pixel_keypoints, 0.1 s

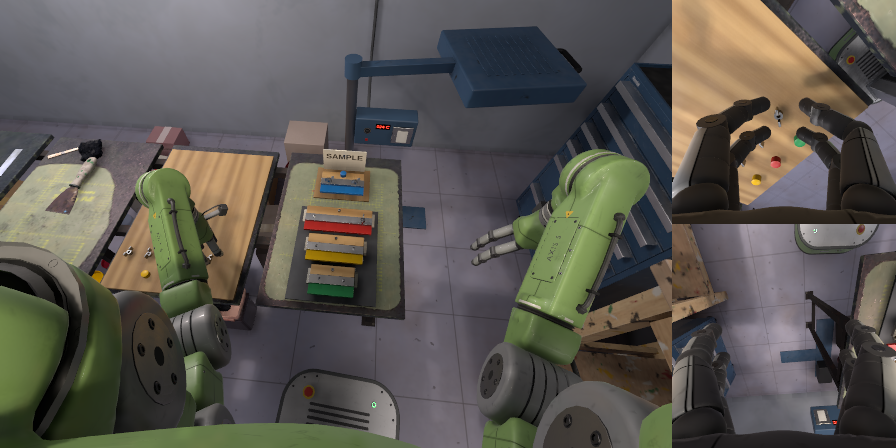R 374 74 636, 0 53 85, -99 -14 9, 126, tips 18 -74 147, 18 74 147, -18 74 147, -18 -74 147. L -336 67 799, 0 53 85, 53 72 -45, 30, tips 19 23 147, 18 -23 147, -18 -23 146, -18 23 147. Base. Camera 783, 0 -53 -85

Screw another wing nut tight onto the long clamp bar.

R707507500 L348505503371548506365532499t500500500i500500500m500499500r500500500 B500500500
